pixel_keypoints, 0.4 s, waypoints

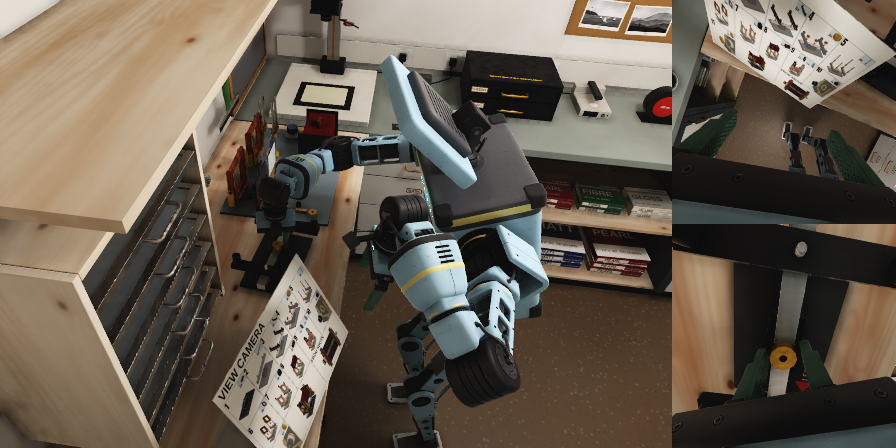R -180 63 1535, -4 73 68, 99 -7 12, 38. L 67 127 1077, -29 71 64, -4 -68 73, 110. Base. Camera 1175, 3 -73 -68

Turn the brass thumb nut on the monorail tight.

R439486500435538490446521510 L550530500 B500500500
